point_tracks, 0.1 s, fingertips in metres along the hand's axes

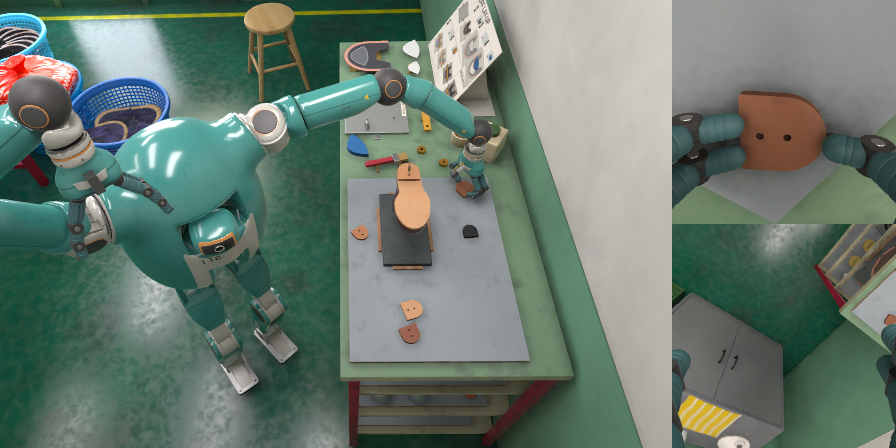R -350 3 811, 15 69 71, 77 -54 35, 126, tips 0 -75 146, 12 74 147, -12 74 147. L 406 -114 1553, 4 59 80, -55 -66 51, 47, tips 0 32 130, 12 -32 132, -12 -32 132. Base. Camera 1225, -2 -58 -81
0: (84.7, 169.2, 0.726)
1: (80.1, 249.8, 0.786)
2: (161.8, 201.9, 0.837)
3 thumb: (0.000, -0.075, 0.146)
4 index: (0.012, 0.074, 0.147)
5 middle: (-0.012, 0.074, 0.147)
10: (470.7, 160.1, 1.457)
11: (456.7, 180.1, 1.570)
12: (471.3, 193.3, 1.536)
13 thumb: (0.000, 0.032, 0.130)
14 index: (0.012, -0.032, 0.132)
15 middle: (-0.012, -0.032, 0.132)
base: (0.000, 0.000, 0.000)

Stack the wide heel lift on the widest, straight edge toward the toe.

0: (84.9, 169.3, 0.726)
1: (80.2, 249.8, 0.786)
2: (162.0, 202.0, 0.837)
10: (471.4, 157.7, 1.448)
11: (458.8, 179.5, 1.558)
12: (470.3, 189.8, 1.531)
13 thumb: (0.000, 0.026, 0.128)
14 index: (0.012, -0.027, 0.131)
15 middle: (-0.012, -0.026, 0.130)
